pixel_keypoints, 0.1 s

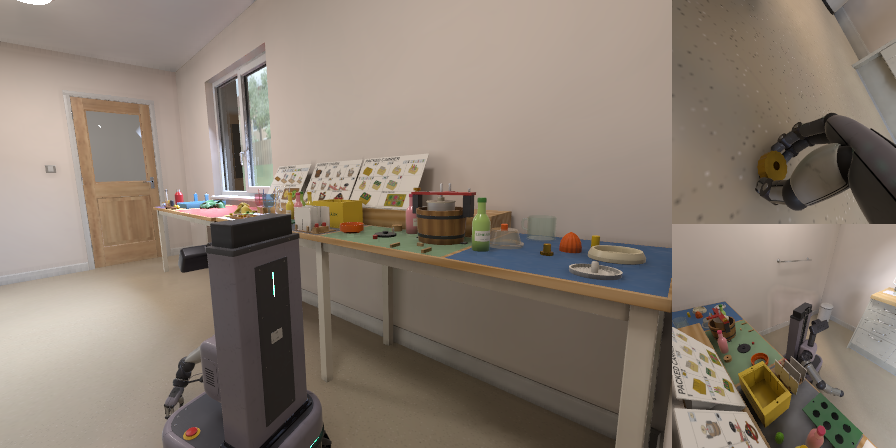R -679 818 1357, 3 99 15, -30 15 -94, 26, tips 13 19 104, 20 57 105, 6 56 105, -8 34 55. Base. Camera 998, -3 -99 -15

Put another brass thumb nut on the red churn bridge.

R338741498343776493338783504t500508498i499498499m499497499r500500499 B500500500
